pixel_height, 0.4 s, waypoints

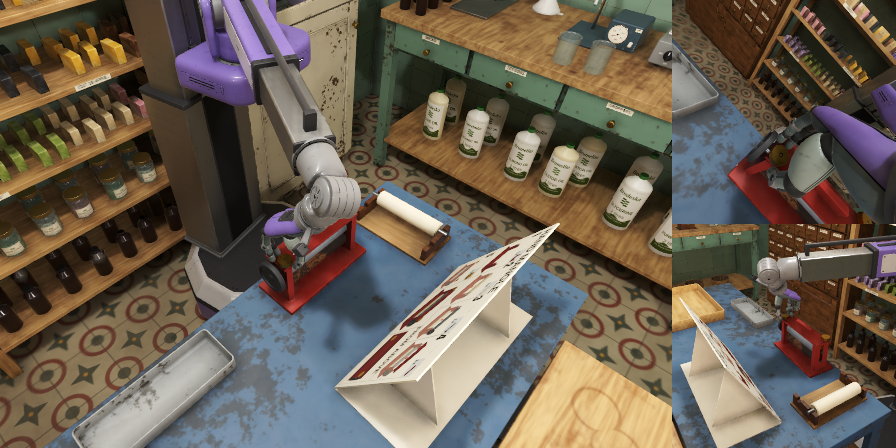R -90 707 583, 3 100 -2, -86 3 50, 37, tips 15 21 122, 24 73 123, 6 73 123, -9 32 79, -18 32 70. Base. Camera 852, 1 72 69, 100 -2 0

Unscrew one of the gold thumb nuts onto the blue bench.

R284258145500500500491t500505500i500496500m500494500r500500500l500500500
